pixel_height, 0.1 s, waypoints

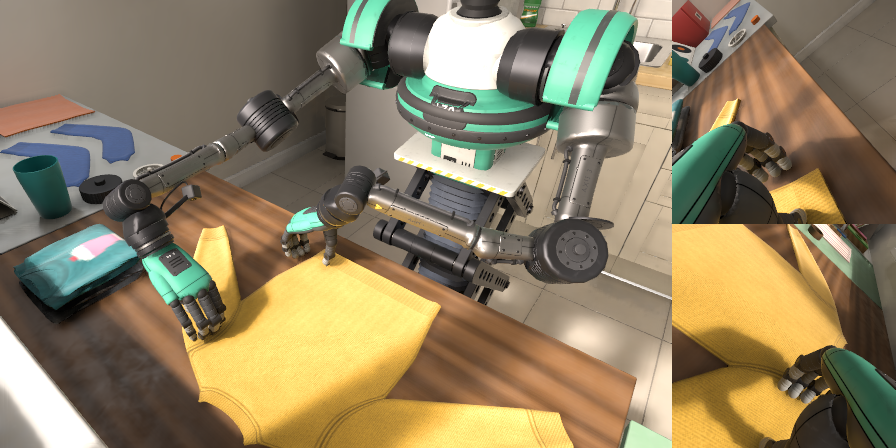R -226 548 512, 0 100 0, 80 0 -60, 50, tips 15 14 125, 21 79 125, 4 79 125, -12 80 122, -28 82 109. L -41 547 676, -1 100 1, 78 1 -63, 42, tips 15 -18 124, 21 -75 126, 4 -76 125, -12 -76 122, -28 -78 109. Base. Camera 563, 0 58 82, 100 0 0

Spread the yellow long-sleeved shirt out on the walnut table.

R202315013500500500494t500507500i500497500m500499500r500494500l500494500 L314253015501498500496t500496500i500503499m500501500r500506500l500506500 B500500500
